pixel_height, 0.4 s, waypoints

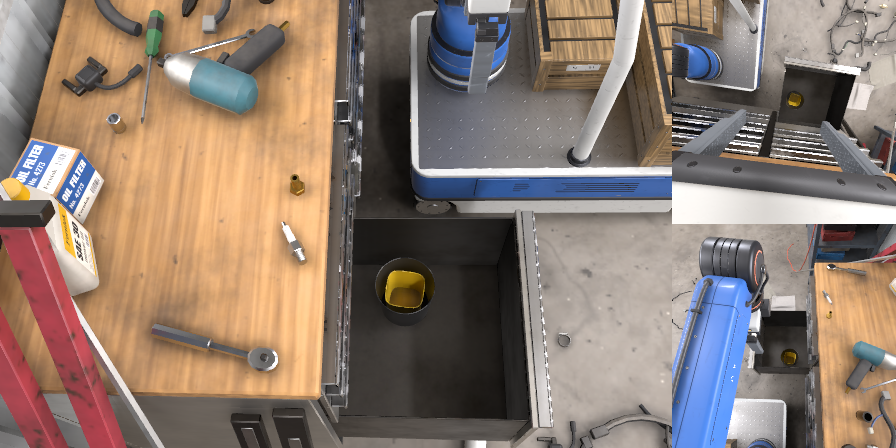R 131 802 647, 0 100 0, -4 0 -100, 128. Camera 1658, -8 90 42, 100 8 0

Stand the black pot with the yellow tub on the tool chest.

R457111744503503509461
